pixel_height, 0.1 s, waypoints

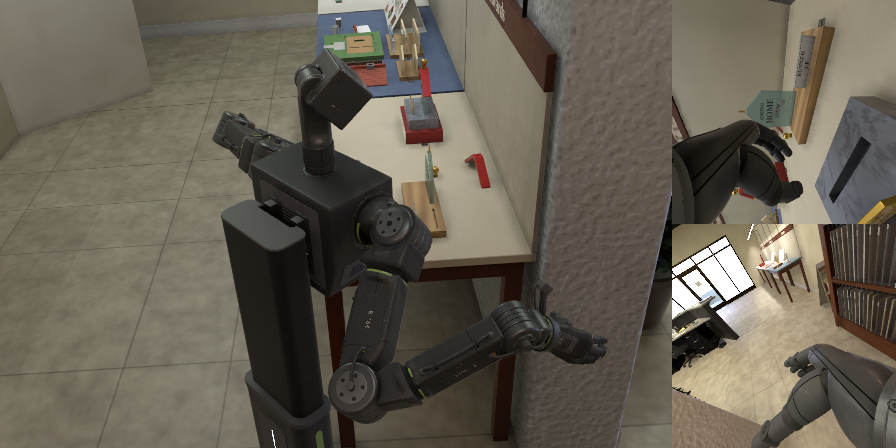R 386 931 994, 35 47 81, 80 30 -52, 81, tips 13 -10 103, 18 89 104, 3 90 105, -11 90 102, -24 88 86. L -20 1126 1929, 4 71 71, -100 8 -3, 31, tips 12 -17 104, 20 -61 106, 6 -61 105, -9 -34 55, -18 -32 50. Base. Camera 1246, -4 55 83, 100 7 0

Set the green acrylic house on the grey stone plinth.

R577328314 L376170148499499497499t500500501i500500500m500500500r500500500l500500500 B500500500
